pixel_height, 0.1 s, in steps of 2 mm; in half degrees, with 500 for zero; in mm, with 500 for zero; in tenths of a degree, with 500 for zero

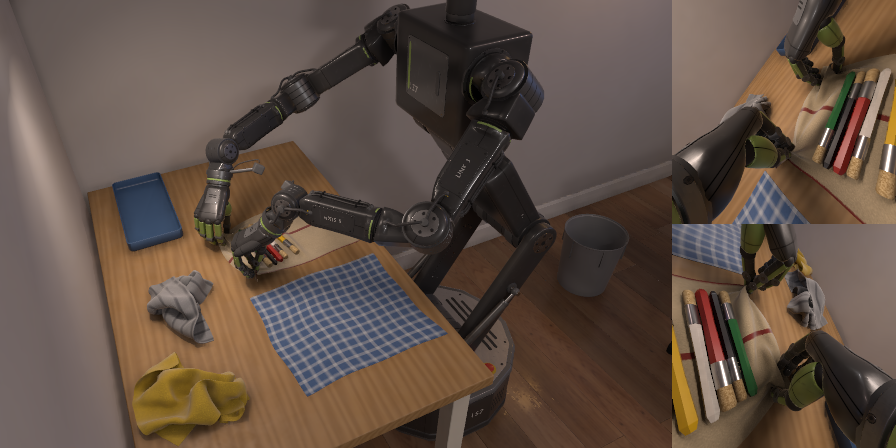R -322 877 1110, -1 100 0, -24 0 -97, 24, tips 12 18 124, 20 59 125, 4 56 125, -13 53 122, -28 56 109. L -225 858 978, -1 100 1, 100 1 -6, 0, tips 11 -42 125, 22 -47 125, 1 -50 126, -12 -47 122, -28 -49 109. Base. Camera 1672, -2 60 80, 100 4 0

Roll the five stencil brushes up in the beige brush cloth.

R224239394500500499496t503501500i501497500m500496500r500494500l500494500 L253265407500500500501t508465482i496517492m503511494r500500500l500499500 B500500500
